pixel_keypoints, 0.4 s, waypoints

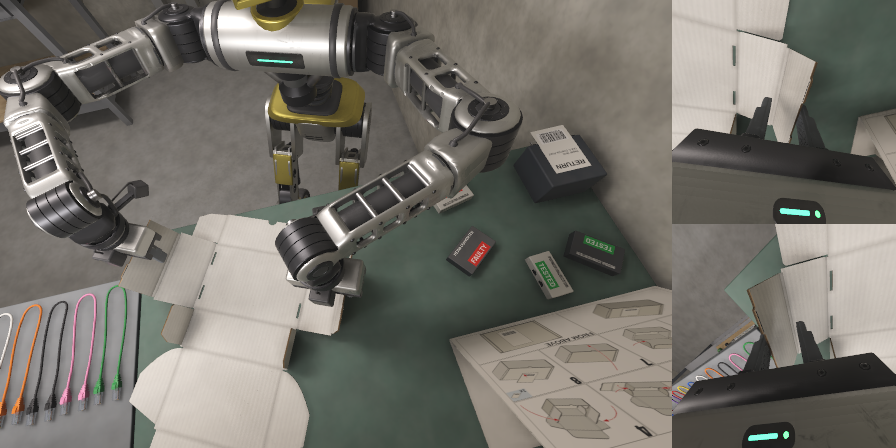R -374 61 602, -2 39 92, 98 18 -5, 34. L 4 117 543, 19 42 89, 96 10 -25, 35. Base. Camera 641, -8 -40 -91

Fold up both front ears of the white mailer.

R270439478304486486335493467 L499488471522538485481527476 B500500500
